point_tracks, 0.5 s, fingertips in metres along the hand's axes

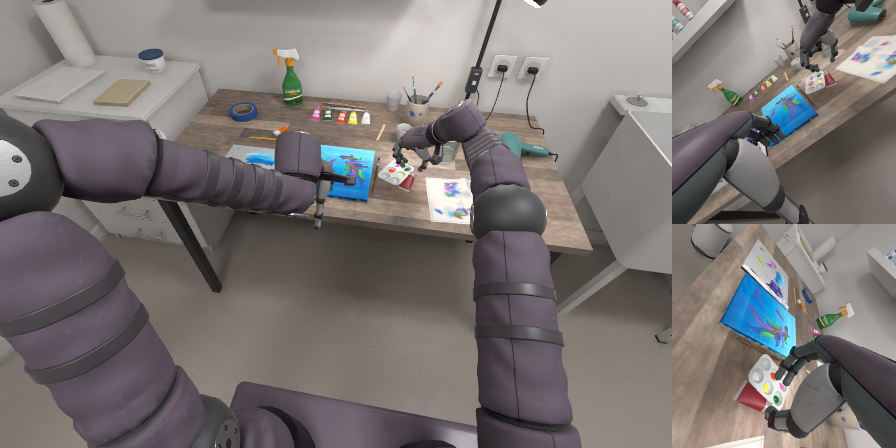R 233 -181 972, 16 43 89, -84 -42 35, 37, tips 15 16 139, 24 68 141, 6 68 141, -9 32 70, -22 32 63. L -31 -48 775, 0 65 76, -17 75 -64, 114, tips 15 24 137, 21 -109 141, 4 -109 140, -13 -110 136, -28 -111 118. Camera 715, 0 -65 -76
0: (413.5, 137.7, 0.865)
1: (419.9, 167.3, 0.962)
2: (402.6, 160.7, 0.982)
3 thumb: (0.015, 0.016, 0.139)
4 index: (0.024, 0.068, 0.141)
5 middle: (0.006, 0.068, 0.141)
6 ring: (-0.009, 0.032, 0.070)
7 little: (-0.022, 0.032, 0.063)
10: (320.5, 164.3, 0.684)
11: (316.5, 223.8, 0.732)
12: (327.3, 184.7, 0.818)
13 thumb: (0.015, 0.024, 0.137)
14 index: (0.021, -0.109, 0.141)
15 middle: (0.004, -0.109, 0.140)
16 ring: (-0.013, -0.110, 0.136)
17 little: (-0.028, -0.111, 0.118)

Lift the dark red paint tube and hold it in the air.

0: (418.1, 144.9, 0.897)
1: (419.5, 173.0, 0.999)
2: (403.1, 165.4, 1.014)
6 ring: (-0.008, 0.032, 0.070)
10: (320.6, 164.3, 0.684)
11: (316.6, 223.8, 0.733)
12: (327.4, 184.7, 0.819)
